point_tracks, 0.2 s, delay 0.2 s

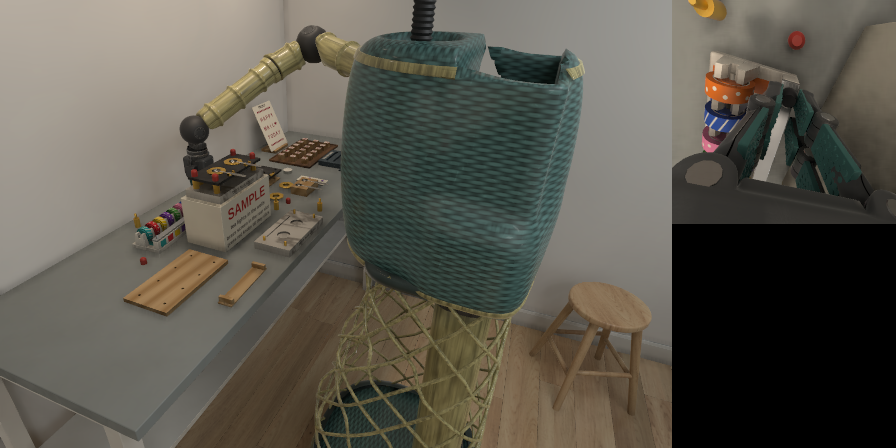R -438 -86 1485, -2 87 48, 94 18 -28, 15. Base. Camera 1575, 2 -87 -49
0: (198.0, 163.0, 1.427)
1: (197.9, 196.2, 1.490)
2: (207.0, 198.0, 1.480)
base: (0.000, 0.000, 0.000)

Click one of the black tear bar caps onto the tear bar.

0: (198.7, 168.6, 1.436)
1: (199.7, 201.5, 1.498)
2: (206.5, 202.9, 1.491)
